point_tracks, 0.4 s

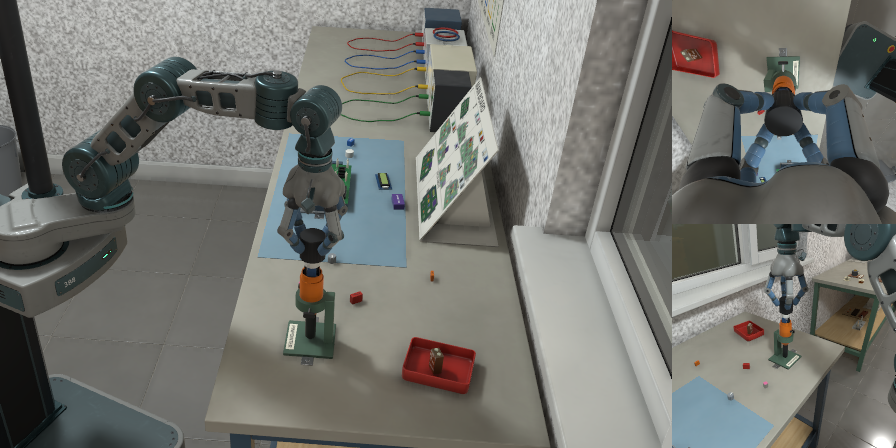R -44 29 1406, -4 83 56, -64 -45 62, 42, tips 0 -31 156, 30 0 156, 0 30 156, -31 0 156. Camera 1059, 4 -83 -56
0: (313.3, 182.9, 1.339)
1: (322.1, 246.2, 1.386)
2: (301.3, 230.8, 1.425)
3: (0.000, -0.031, 0.156)
4: (0.030, 0.000, 0.156)
5: (0.000, 0.030, 0.156)
6: (-0.031, 0.000, 0.156)

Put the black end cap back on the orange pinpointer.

0: (312.5, 184.2, 1.341)
1: (319.2, 245.4, 1.393)
2: (303.4, 233.7, 1.423)
3: (0.000, -0.010, 0.146)
4: (-0.003, 0.000, 0.139)
5: (0.000, -0.002, 0.138)
6: (0.002, 0.000, 0.138)
